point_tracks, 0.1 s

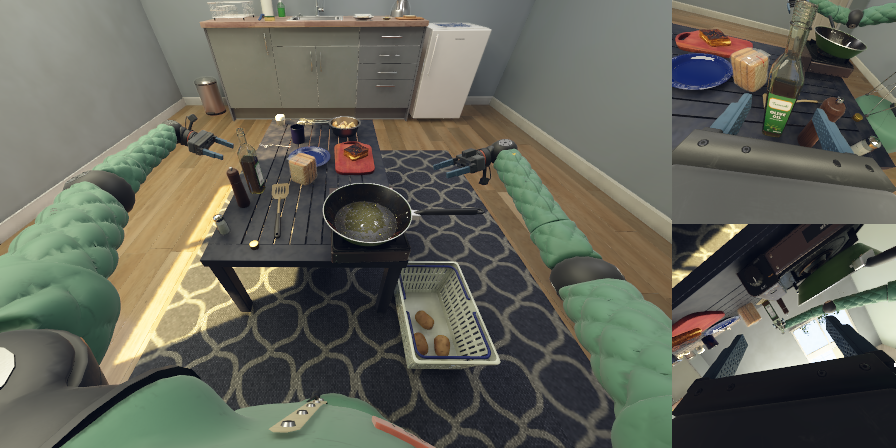R 397 -198 850, -95 28 14, 0 45 -90, 110. L -456 -302 946, 94 31 15, -13 71 -69, 86. Camera 655, -1 -70 -71
0: (475.6, 159.1, 0.832)
1: (435.2, 165.7, 0.908)
2: (449.8, 174.0, 0.791)
10: (194.6, 139.3, 0.928)
11: (218.4, 156.4, 0.909)
12: (230.2, 143.9, 0.982)

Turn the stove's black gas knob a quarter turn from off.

0: (476.1, 172.8, 0.860)
1: (436.7, 177.3, 0.933)
2: (450.9, 181.9, 0.810)
10: (194.5, 139.3, 0.928)
11: (218.3, 156.4, 0.909)
12: (230.1, 143.9, 0.982)
